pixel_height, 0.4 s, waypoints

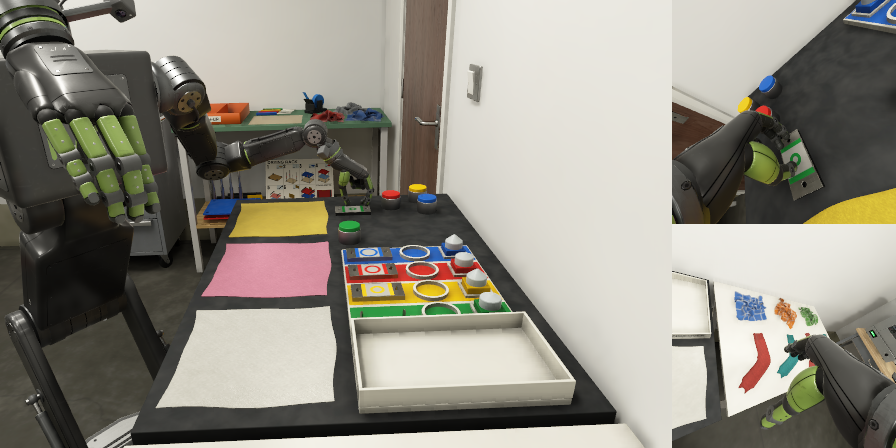R -220 144 440, 0 100 0, 77 0 -64, 96, tips 15 -12 123, 21 106 124, 4 106 125, -13 107 122, -28 104 102. L 46 462 1274, 1 100 1, -100 1 -5, 31, tips 15 -27 125, 24 -78 126, 6 -68 125, -10 -40 66, -21 -39 60. Base. Camera 494, -1 38 92, 100 2 0

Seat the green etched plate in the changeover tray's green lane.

R112189351500500500500 L354200033500500500485t500492500i500510500m500508500r500500500l500500500 B500500500
